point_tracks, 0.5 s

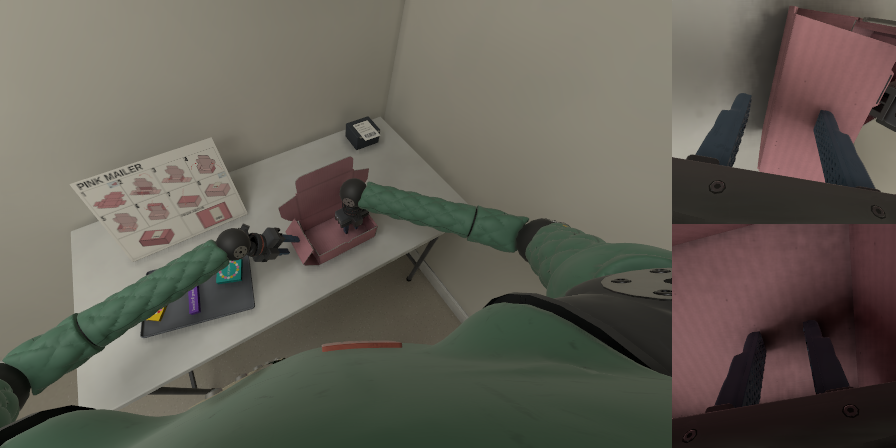R 55 15 1013, 0 53 85, 87 -42 26, 32. L -150 71 901, 61 8 79, 61 -67 -41, 52. Base. Camera 881, 0 -53 -85
0: (351.4, 208.3, 0.911)
1: (343.8, 229.9, 1.006)
2: (355.7, 224.0, 1.020)
10: (259.5, 243.9, 0.807)
11: (295.7, 237.4, 0.886)
12: (283.8, 251.4, 0.916)
base: (0.000, 0.000, 0.000)

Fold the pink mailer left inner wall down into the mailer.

0: (351.3, 210.6, 0.921)
1: (343.9, 231.7, 1.016)
2: (355.7, 225.7, 1.030)
10: (276.9, 234.5, 0.816)
11: (311.1, 228.9, 0.896)
12: (298.9, 243.0, 0.925)
